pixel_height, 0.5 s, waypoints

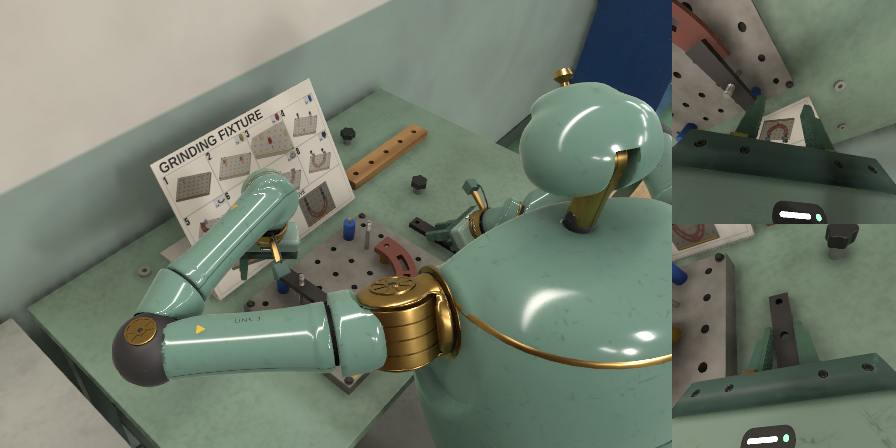R 255 943 955, -57 66 50, 66 0 75, 27. L -108 824 721, -13 98 13, -98 -11 -14, 48. Base. Camera 960, 2 70 72, 100 -3 0

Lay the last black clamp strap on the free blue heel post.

R435231016500500500474 L222278137506564519500 B500500500
